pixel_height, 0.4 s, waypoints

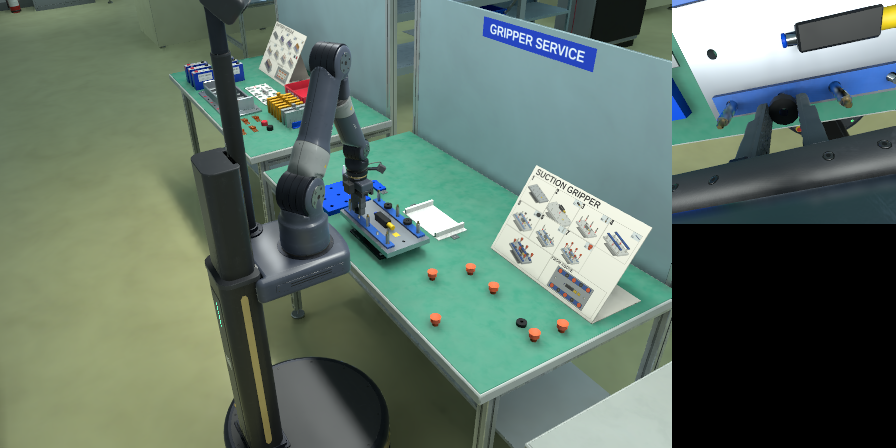R 22 1031 1697, 0 100 0, 56 0 -83, 28. Base. Camera 1140, -3 54 84, 100 5 0

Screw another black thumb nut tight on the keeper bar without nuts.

R358211097500500500472 B500500500
